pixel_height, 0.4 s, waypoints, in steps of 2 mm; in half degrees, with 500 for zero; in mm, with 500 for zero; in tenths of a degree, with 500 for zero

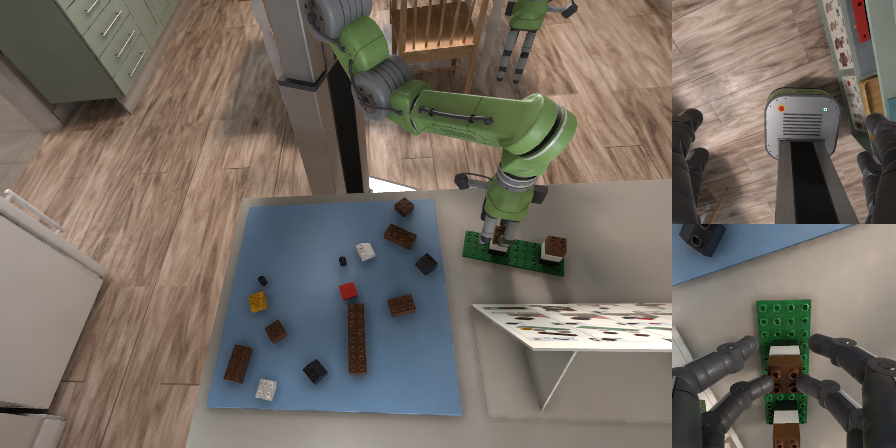R 228 628 382, 0 100 0, 30 0 95, 39, tips 18 -28 146, 18 28 147, -18 18 144, -18 -17 145. L 373 578 840, 0 100 0, -43 0 -90, 126, tips 18 74 147, 18 -74 147, -18 -74 147, -18 74 147. Base. Camera 1565, -11 83 55, 99 13 0

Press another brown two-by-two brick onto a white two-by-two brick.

R490231461501499503499t500500500i500501500m500484493r500516493 L514057494 B500500500
